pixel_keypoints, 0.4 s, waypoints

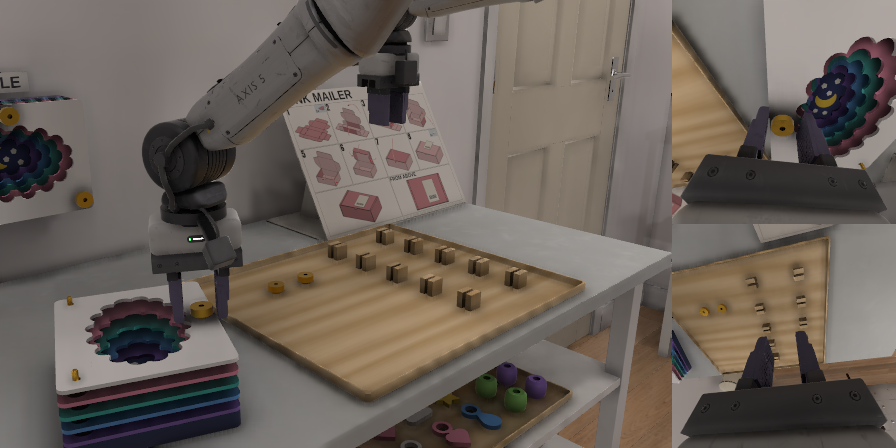R 86 -179 1108, -1 96 29, 74 -19 65, 30. L -153 90 745, 0 95 30, -97 7 -23, 36. Base. Camera 400, 0 -96 -29

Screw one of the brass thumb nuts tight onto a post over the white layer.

R552228500 L357465501356619507373616496 B500500500
